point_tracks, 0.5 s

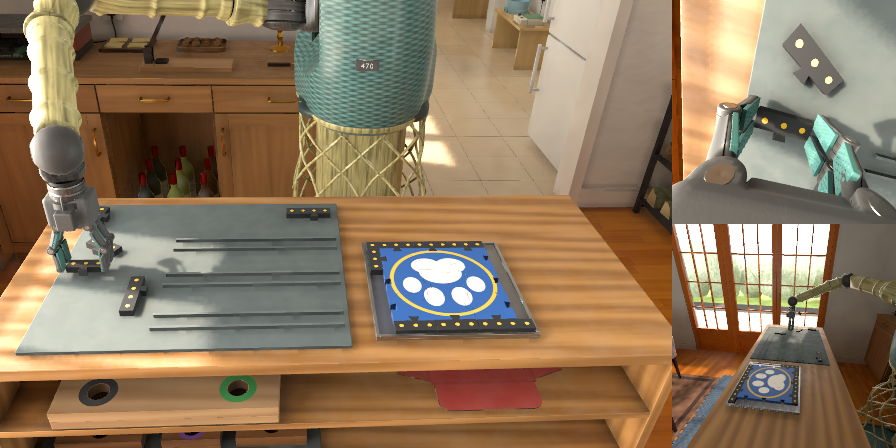R -486 67 1154, -2 85 53, 100 -1 6, 70. Base. Camera 725, 2 -84 -53
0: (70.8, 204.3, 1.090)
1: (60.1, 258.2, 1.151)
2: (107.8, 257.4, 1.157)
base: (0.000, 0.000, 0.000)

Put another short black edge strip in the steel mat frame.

0: (92.6, 187.7, 1.069)
1: (82.4, 245.2, 1.125)
2: (126.9, 240.7, 1.141)
